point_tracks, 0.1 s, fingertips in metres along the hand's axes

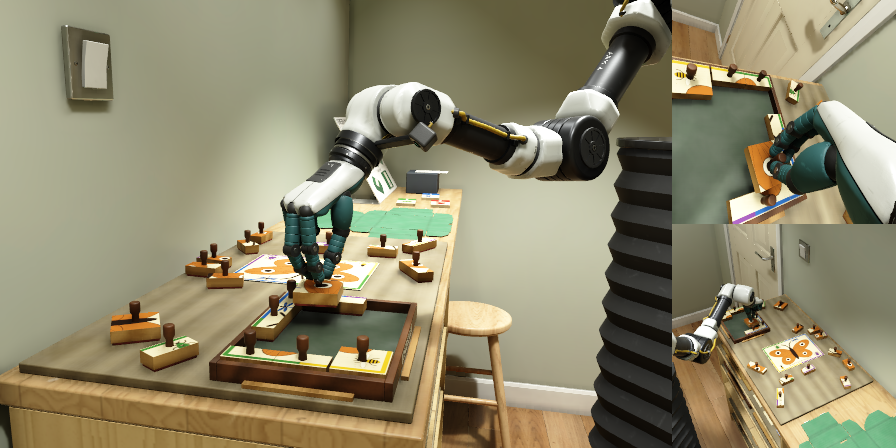R -21 57 723, -3 99 15, -79 7 -61, 3, tips 15 36 124, 24 54 126, 7 54 125, -10 43 56, -22 42 51. Base. Camera 277, 1 -98 -19
0: (320.6, 172.9, 0.704)
1: (325.3, 267.8, 0.730)
2: (310.6, 270.0, 0.716)
3 thumb: (0.015, 0.036, 0.124)
4 index: (0.024, 0.054, 0.126)
5 middle: (0.007, 0.054, 0.125)
6 ring: (-0.010, 0.043, 0.056)
7 little: (-0.022, 0.042, 0.051)
base: (0.000, 0.000, 0.000)

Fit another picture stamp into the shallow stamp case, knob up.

0: (320.6, 177.5, 0.705)
1: (324.3, 272.2, 0.730)
2: (311.5, 274.1, 0.718)
3 thumb: (0.016, 0.046, 0.121)
4 index: (0.023, 0.047, 0.123)
5 middle: (0.006, 0.049, 0.122)
6 ring: (-0.010, 0.042, 0.056)
7 little: (-0.021, 0.041, 0.052)
